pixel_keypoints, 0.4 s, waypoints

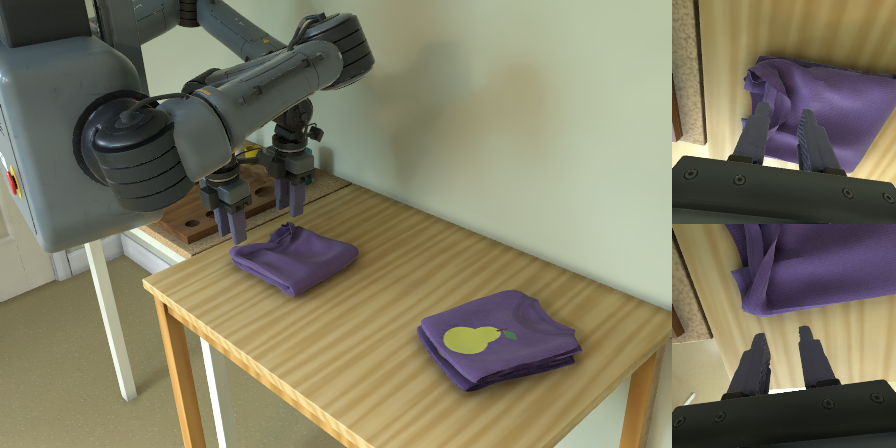R -199 16 1427, 7 82 57, 70 37 -62, 32. L -94 -36 1511, -3 87 49, 70 37 -61, 32. Base. Camera 777, -5 -88 -47

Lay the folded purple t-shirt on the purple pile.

R387432500388504500405519500 L453391500462479500445465500 B475410501
